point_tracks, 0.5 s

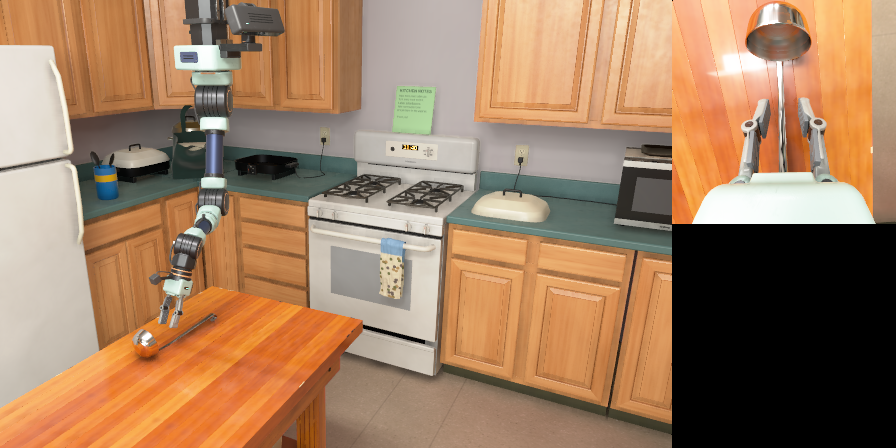R -505 293 1634, -23 97 -8, -84 -16 51, 36. Base. Camera 1661, 0 -95 -30
0: (177.9, 281.3, 1.644)
1: (174.1, 322.5, 1.619)
2: (161.4, 317.9, 1.648)
base: (0.000, 0.000, 0.000)

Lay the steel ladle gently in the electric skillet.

0: (175.5, 298.7, 1.640)
1: (171.5, 340.3, 1.616)
2: (158.9, 335.2, 1.645)
